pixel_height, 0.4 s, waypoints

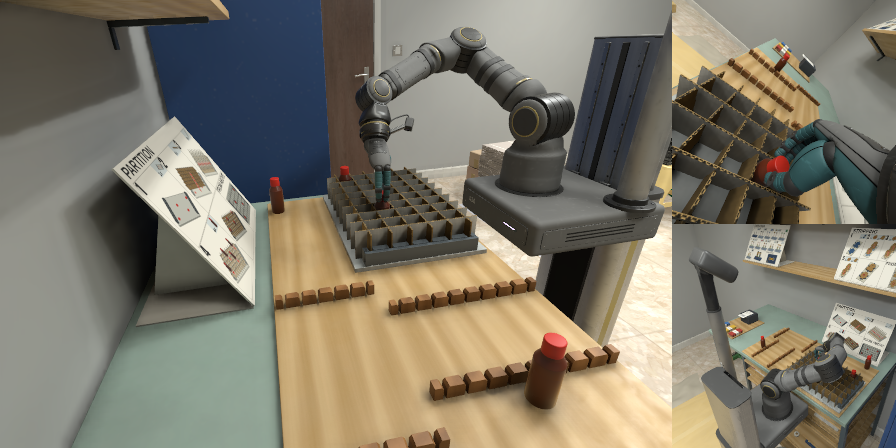R 86 296 738, 3 100 0, -9 0 -100, 20, tips 13 22 105, 18 55 105, 4 55 105. Base. Camera 402, -2 44 90, 100 5 0

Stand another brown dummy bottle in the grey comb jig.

R372169158500510500515t500493500i500508500m500508501 B500500500
